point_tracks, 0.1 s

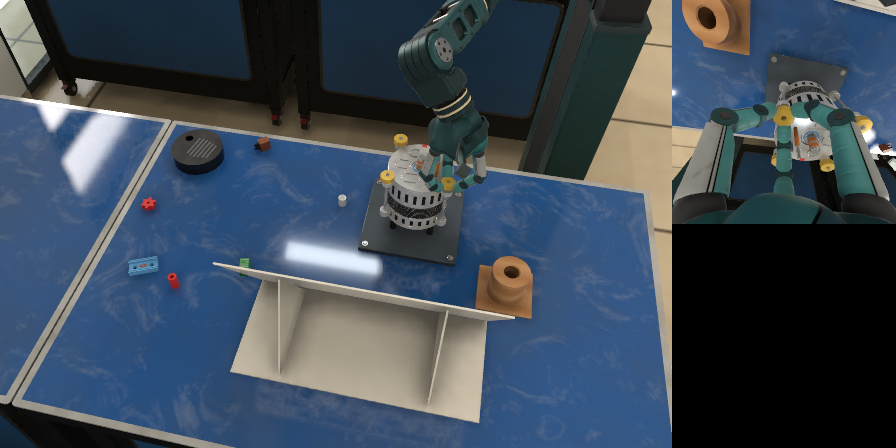R 196 -75 1084, 1 63 78, -84 -41 34, 20, tips 0 -18 151, 16 9 151, -15 9 151. Base. Camera 981, -1 -63 -78
0: (457.1, 129.2, 0.991)
1: (457.7, 184.8, 1.078)
2: (437.2, 176.0, 1.091)
3: (0.000, -0.018, 0.151)
4: (0.016, 0.009, 0.151)
5: (-0.015, 0.009, 0.151)
base: (0.000, 0.000, 0.000)

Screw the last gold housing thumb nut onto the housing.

0: (456.7, 131.2, 0.994)
1: (453.5, 184.8, 1.083)
2: (440.7, 179.3, 1.092)
3: (0.000, -0.005, 0.144)
4: (-0.002, -0.001, 0.141)
5: (0.001, 0.000, 0.142)
